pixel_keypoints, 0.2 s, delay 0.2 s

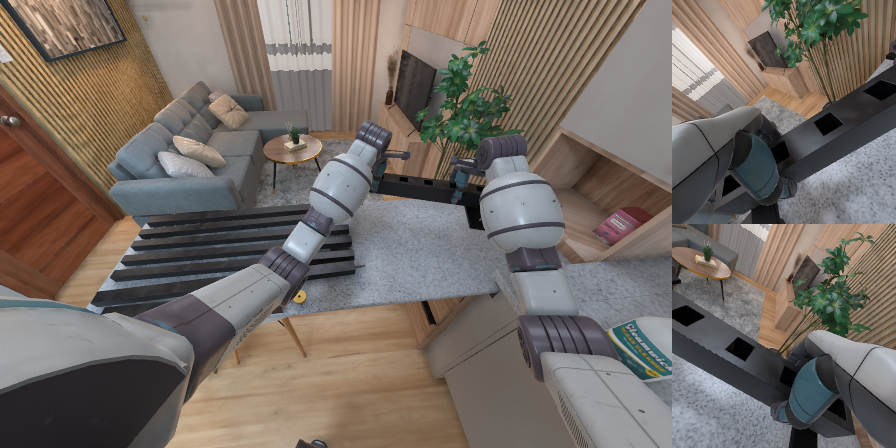R 429 -113 815, 1 70 72, 25 -70 67, 50, tips 22 25 153, 30 95 155, 6 96 155. L 154 -160 863, 1 69 72, -24 70 -67, 49, tips 21 -25 153, 29 -95 155, 7 -95 155. Base. Head 20 46. Camera 1514, 0 -69 -72

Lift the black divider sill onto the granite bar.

R631406488617457496616443484t504539488i500474494m500486496 L543391489538441497540428485t501461488i500526494m500514496 B504488498
